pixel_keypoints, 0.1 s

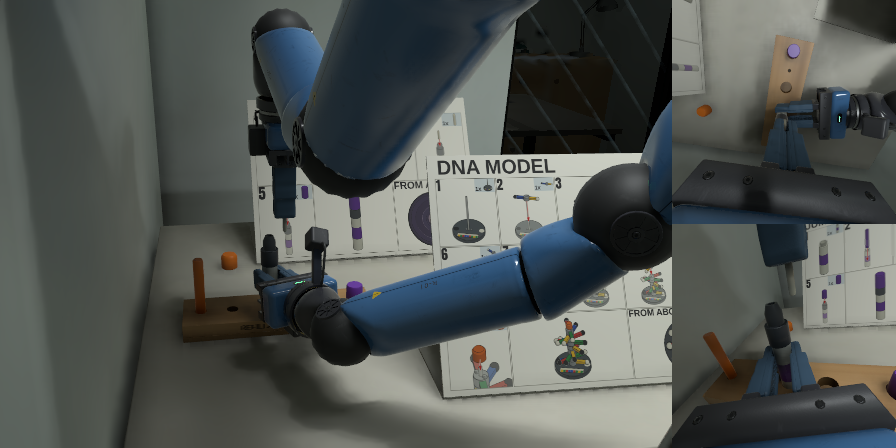R -94 78 904, -46 -19 87, 89 -15 44, 20. L -71 -23 871, -2 93 36, 19 35 -91, 4. Base. Camera 469, 2 -93 -36

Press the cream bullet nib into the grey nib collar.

R468618500424583503444577498 L434348498436479500434473495 B500500500
